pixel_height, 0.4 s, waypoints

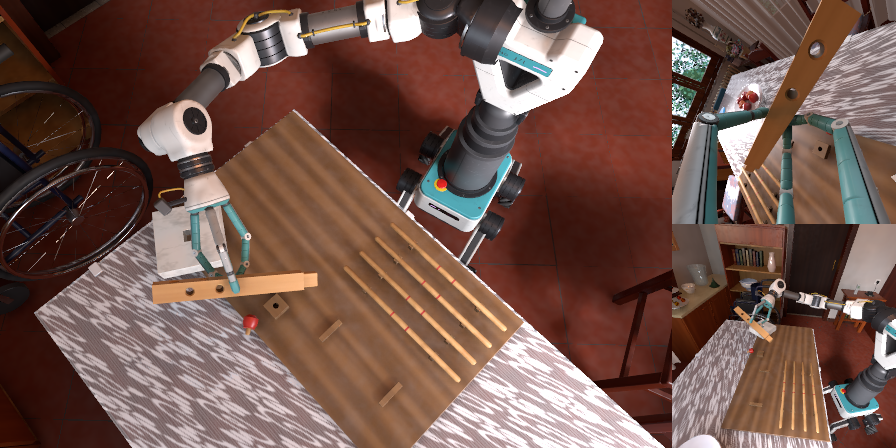R -183 860 223, 27 49 -82, -23 87 44, 19, tips 0 -31 199, 7 7 196, -2 7 196. Base. Camera 1083, 0 93 37, 100 0 0

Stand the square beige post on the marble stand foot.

R192241249463486545514t500545483i485470487m513466486 B500500500
